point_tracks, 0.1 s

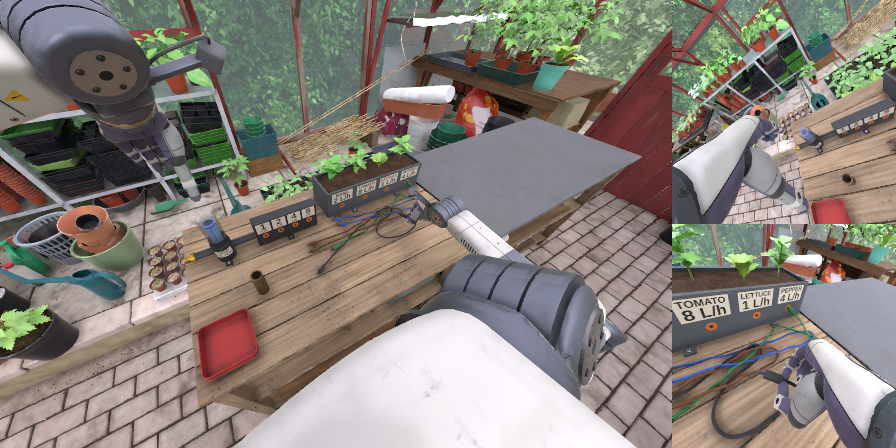R 262 -18 825, -38 48 79, 44 -66 61, 0, tips 18 36 106, 20 53 108, 7 45 63, -10 43 56, -22 42 51. L -257 -80 378, 0 68 74, 63 57 -52, 96, tips 15 12 123, 21 -106 124, 4 -106 125, -13 -107 122, -28 -104 102. Base. Camera 1452, 0 -68 -74
0: (429.2, 200.0, 0.730)
1: (405.3, 220.0, 0.819)
2: (406.7, 216.5, 0.831)
3: (0.018, 0.036, 0.106)
4: (0.020, 0.053, 0.108)
5: (0.007, 0.045, 0.063)
6: (-0.010, 0.043, 0.056)
7: (-0.022, 0.042, 0.051)
10: (136.3, 98.4, 0.290)
11: (193.0, 192.7, 0.348)
12: (173.8, 161.1, 0.409)
13: (0.015, 0.012, 0.123)
14: (0.021, -0.106, 0.124)
15: (0.004, -0.106, 0.125)
16: (-0.013, -0.107, 0.122)
17: (-0.028, -0.104, 0.102)
base: (0.000, 0.000, 0.000)

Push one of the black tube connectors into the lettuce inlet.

0: (427.7, 196.1, 0.752)
1: (404.9, 214.3, 0.847)
2: (407.1, 211.3, 0.857)
3: (0.019, 0.042, 0.103)
4: (0.020, 0.049, 0.105)
6: (-0.010, 0.042, 0.056)
10: (136.2, 98.1, 0.290)
11: (192.9, 192.5, 0.348)
12: (173.7, 160.9, 0.409)
